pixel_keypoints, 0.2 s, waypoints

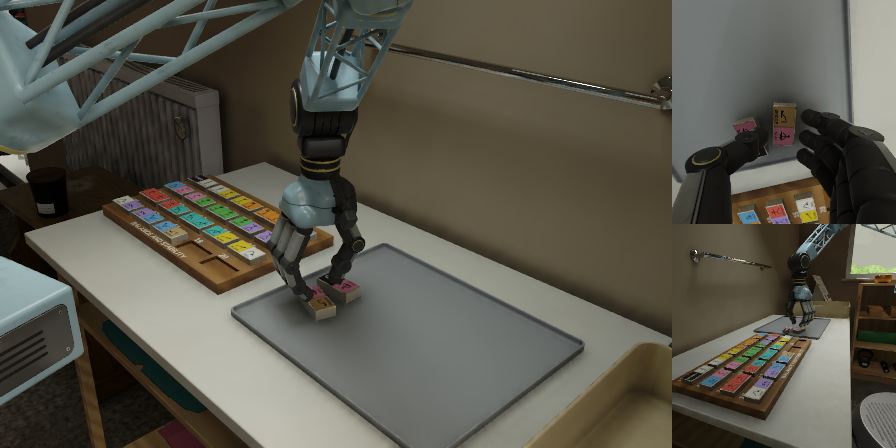R -29 83 1058, -3 90 43, -90 15 -40, 41, tips 0 -33 176, 30 31 178, 0 31 179, -30 30 178. Camera 1365, 1 -90 -44

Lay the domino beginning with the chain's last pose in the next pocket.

R482478502499574503462585501t500500500i500500500m500500500r500500500
